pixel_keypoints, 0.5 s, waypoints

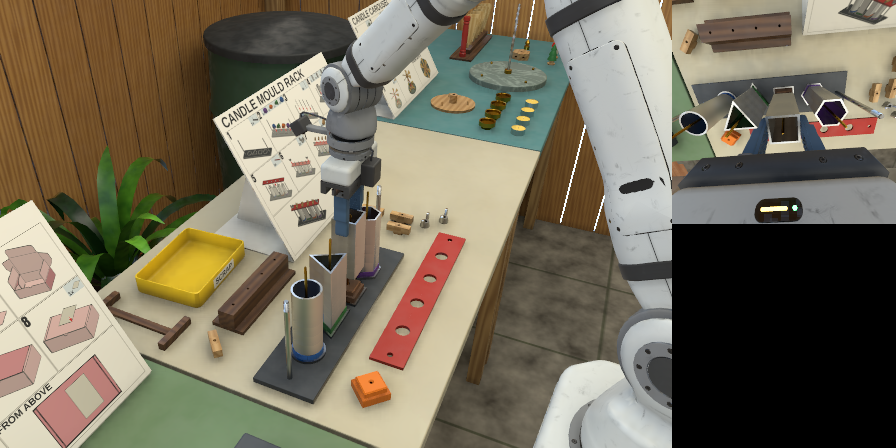R 21 -6 955, -1 84 55, 42 -50 76, 41. Base. Camera 686, 1 -84 -55

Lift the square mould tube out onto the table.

R515265422507393430520372425 B500500500
